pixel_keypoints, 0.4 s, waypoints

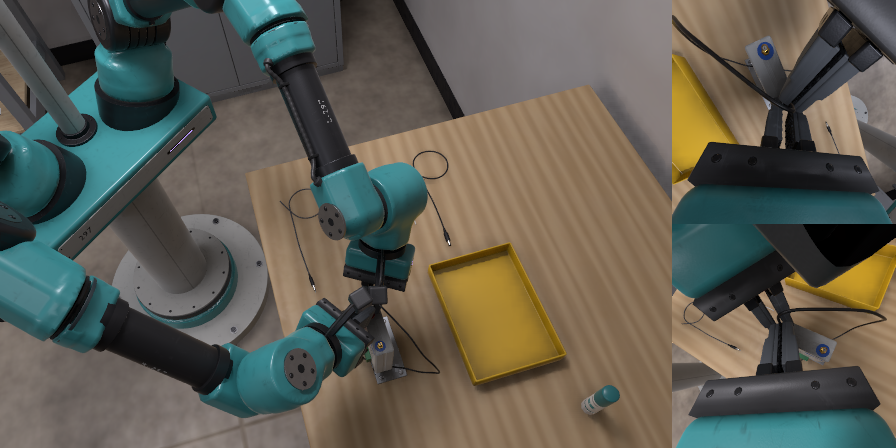R 39 139 833, 57 -27 78, 75 55 -37, 2. L 58 118 863, -9 83 55, -95 -23 19, 8. Camera 939, -6 -50 -87

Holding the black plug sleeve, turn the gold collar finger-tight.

R477689500520631499529641501 L540515501528608498541611501
